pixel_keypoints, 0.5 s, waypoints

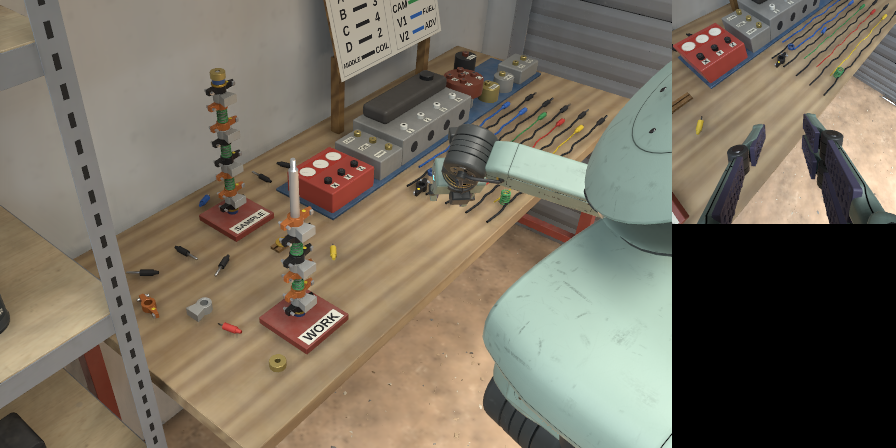R 214 -58 1298, 2 21 98, 100 -3 -2, 42. Base. Camera 1674, 0 -79 -61

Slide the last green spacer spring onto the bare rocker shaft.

R659404632636429621664429619
